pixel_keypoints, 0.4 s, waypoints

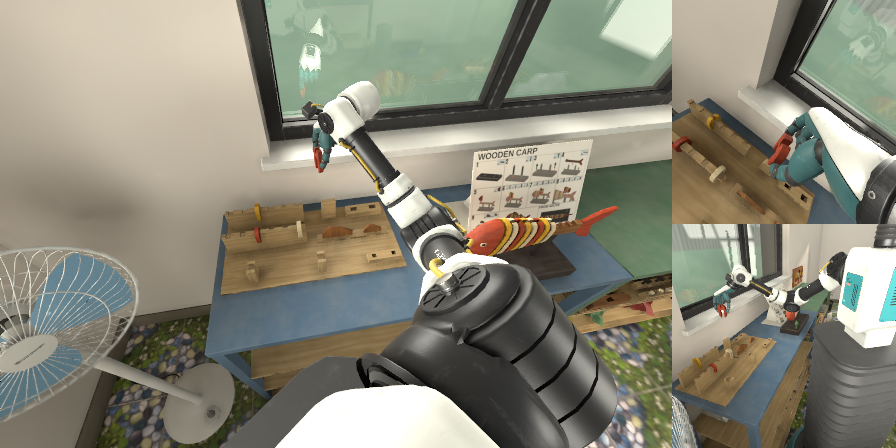R -47 -186 745, -21 70 68, -39 -70 60, 26, tips 14 17 125, 15 72 125, 6 45 63, -10 43 56, -22 42 51. Base. Head -43 49. Camera 740, 0 -65 -76

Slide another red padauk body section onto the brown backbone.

R490338499484405505481396493t501511499i501488498m500500500r500500500l500500500 B456458430
